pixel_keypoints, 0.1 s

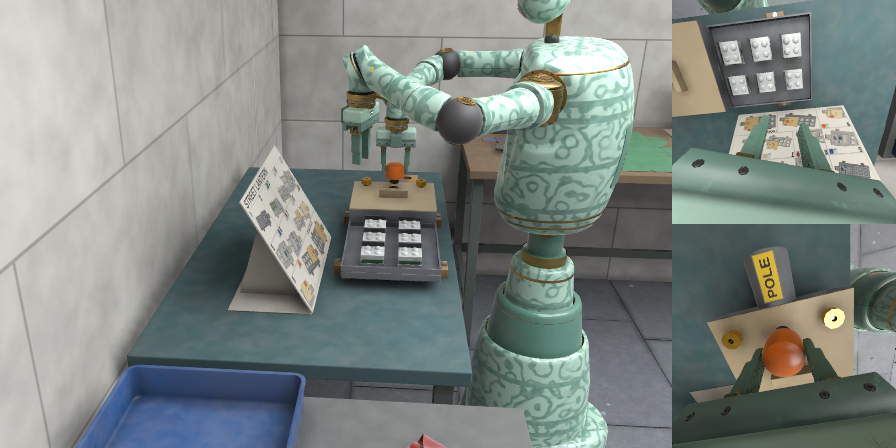R 170 -158 2022, -1 92 39, 100 4 -8, 53. L 59 -159 1640, 0 92 39, -41 36 -84, 40. Base. Camera 792, 0 -92 -39

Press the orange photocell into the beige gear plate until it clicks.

R559357500547417500568418500 L524322500 B500500500
